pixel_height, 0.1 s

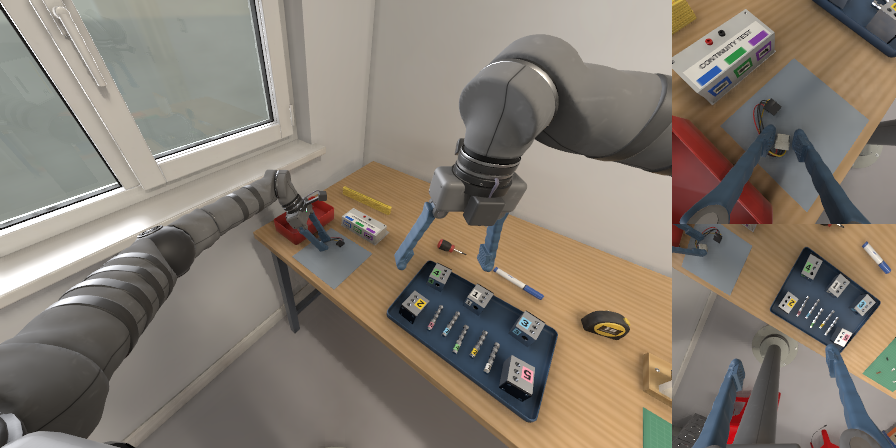R 178 320 271, 0 100 0, 100 0 -2, 124. L -41 604 587, 49 87 -8, -15 0 -99, 27. Camera 634, 0 66 75, 100 0 0

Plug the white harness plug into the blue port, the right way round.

R442259314 L323244018500500500500
